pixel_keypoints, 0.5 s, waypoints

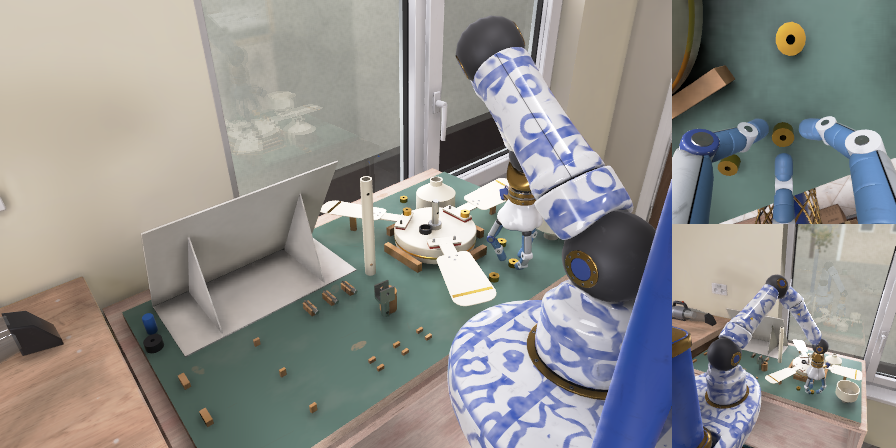R 401 75 1139, 7 85 52, 91 15 -38, 33, tips 0 -25 147, 21 12 147, -21 12 146. Base. Camera 733, -8 -85 -52

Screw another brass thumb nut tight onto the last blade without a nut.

R681483504665549502687555505t500501500i499500500m501500500 B500500500
